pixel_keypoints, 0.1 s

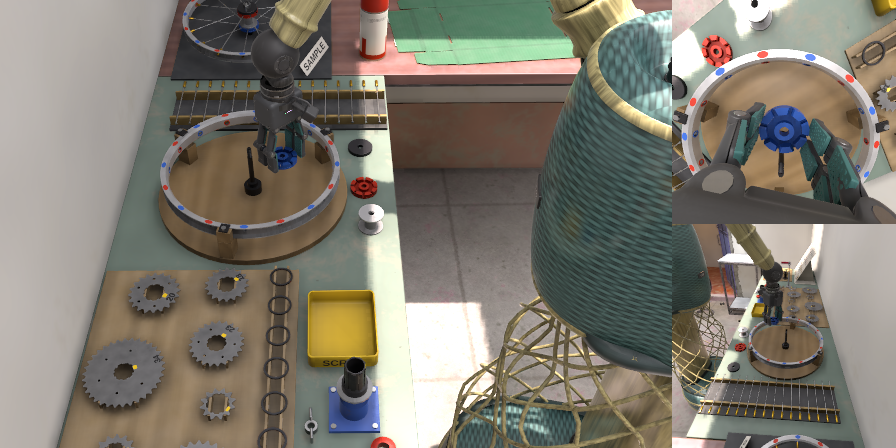R -109 -143 1491, 0 70 71, -73 48 -48, 57. Base. Camera 1130, 0 -70 -72

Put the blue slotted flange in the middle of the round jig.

R422302509440363508412386509 B500500500
